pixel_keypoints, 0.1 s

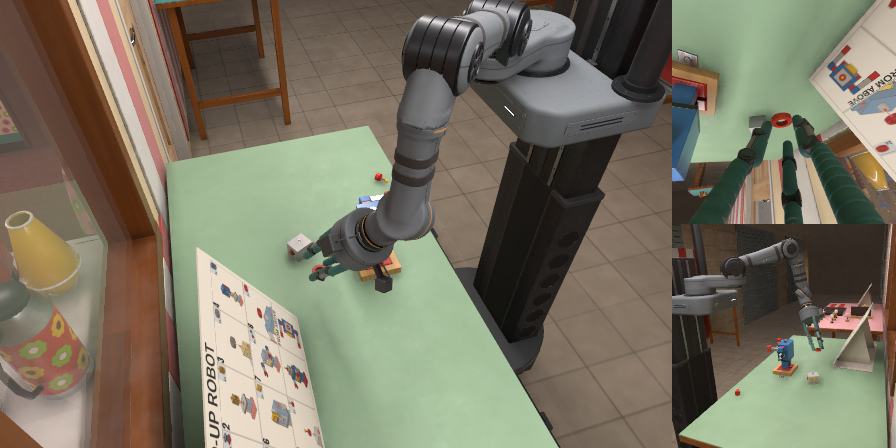R -37 81 1001, -49 32 81, -18 87 -45, 37. Base. Camera 881, -3 -71 -71

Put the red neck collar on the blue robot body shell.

R511499451487506460479539466 B500500500
